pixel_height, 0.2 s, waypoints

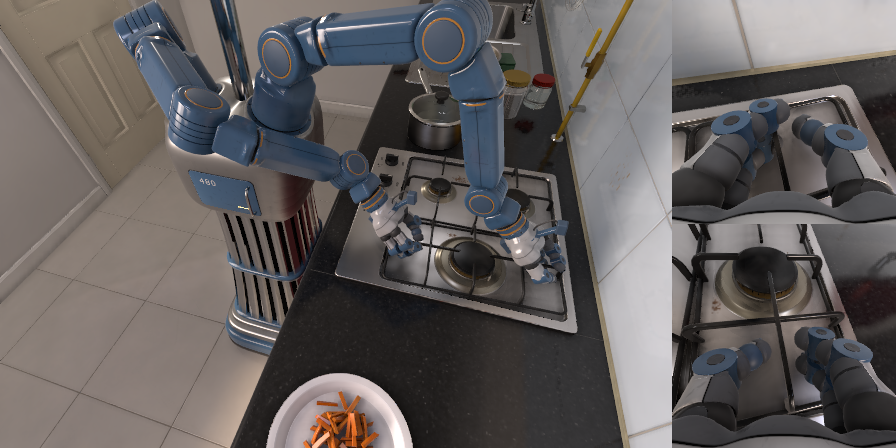R 157 644 501, 66 62 -41, -46 -10 -88, 22, tips 0 -24 115, 16 19 116, -15 23 117. L 430 644 421, 66 62 -41, -46 -9 -88, 5, tips 0 19 116, 20 -4 113, -18 -12 115. Camera 689, -2 76 65, 100 3 0

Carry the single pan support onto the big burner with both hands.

R412240044500500500528t500486501i499516501m500513500 L547267042500500500547t500518500i496457499m502476502
